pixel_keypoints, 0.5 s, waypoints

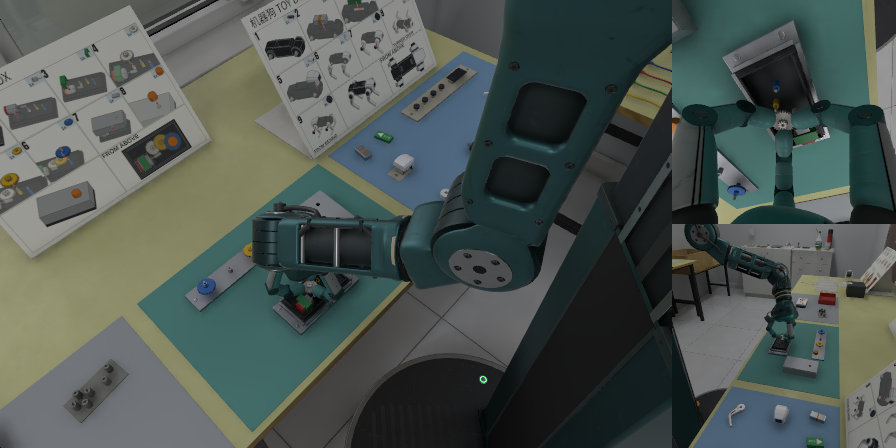R -44 106 833, 7 61 79, -13 79 -60, 17, tips 0 -18 136, 15 9 136, -13 8 137. Base. Camera 745, -7 -61 -79

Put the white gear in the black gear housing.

R464532500475582498471607502i500500500m500500500 B500500500
